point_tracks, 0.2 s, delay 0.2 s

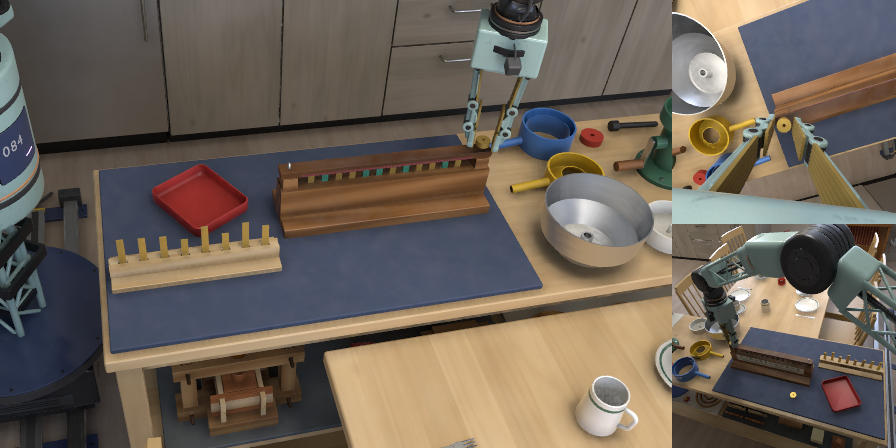R 287 -172 1522, -8 71 70, -98 -20 9, 35. Base. Camera 1081, 8 -72 -69
0: (497.7, 81.5, 1.438)
1: (498.1, 136.4, 1.519)
2: (469.8, 131.1, 1.524)
base: (0.000, 0.000, 0.000)

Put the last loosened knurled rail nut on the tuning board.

0: (497.4, 81.8, 1.438)
1: (494.1, 141.5, 1.508)
2: (473.5, 126.7, 1.536)
